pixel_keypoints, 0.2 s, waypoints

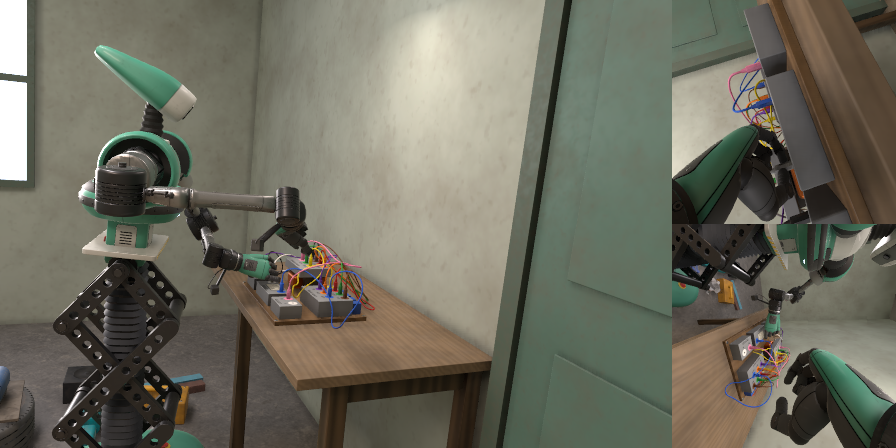R -81 65 1321, 47 63 62, -59 -29 75, 10, tips 17 30 106, 17 65 108, 6 43 74, -10 40 66, -21 39 60. L -205 176 1773, 43 29 85, -88 -8 47, 0, tips 16 -36 105, 21 -57 110, 6 -46 62, -10 -43 56, -22 -42 51. Base. Camera 545, 9 -98 -16

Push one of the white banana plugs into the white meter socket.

R440493500470542498462535502t500499500i500500499m500500500r500500499l500500500 L417566500434578502441580499t499505500i498496499m500500500r500500500l500500500 B500500500
